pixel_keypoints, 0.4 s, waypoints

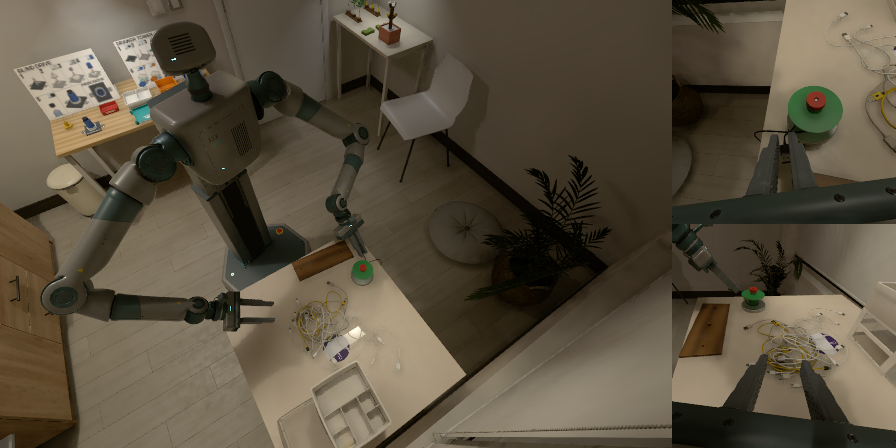R -243 326 1173, 85 16 50, 17 82 -55, 50. L 117 125 1390, 45 80 40, -72 59 -37, 14. Base. Camera 1290, -2 -56 -83

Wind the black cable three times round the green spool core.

R402628500 L514509500524542502527538498 B500500500
